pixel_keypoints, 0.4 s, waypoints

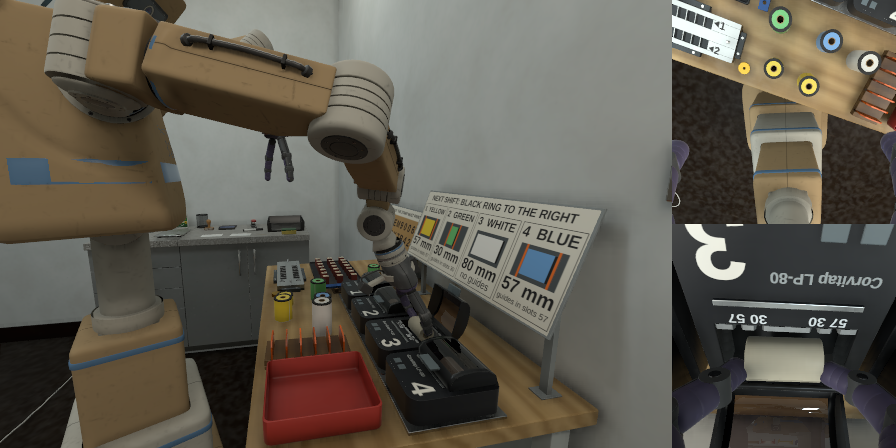R 172 199 620, 40 89 23, -20 -16 97, 47, tips 0 -32 146, 0 31 146. L -149 -124 774, 0 99 16, 55 14 -83, 126, tips 0 75 146, 0 -74 147. Base. Camera 367, -1 -99 -16

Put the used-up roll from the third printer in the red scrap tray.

R547548413570642423559624407t500509498i500486497 L440355500453427500431427500
